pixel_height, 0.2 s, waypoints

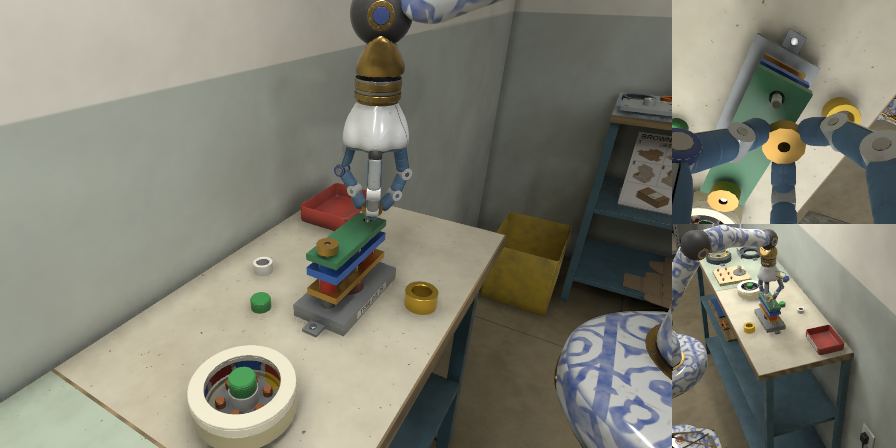R 53 288 598, 0 100 1, 83 1 -56, 22, tips 0 -19 145, 16 10 145, -17 10 145. Base. Camera 431, 0 47 88, 100 0 0

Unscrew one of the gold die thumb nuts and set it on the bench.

R379216141500546501485t500525486i467482474m534481474 B500500500
